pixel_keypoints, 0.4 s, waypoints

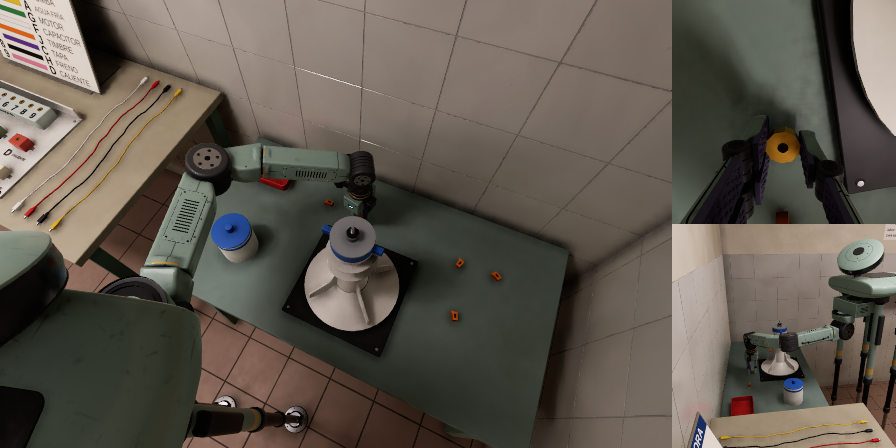R 70 -21 1146, 3 47 88, -62 70 -36, 25. Base. Camera 1029, -3 -47 -88

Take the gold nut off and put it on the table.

R523463516525487513518499516
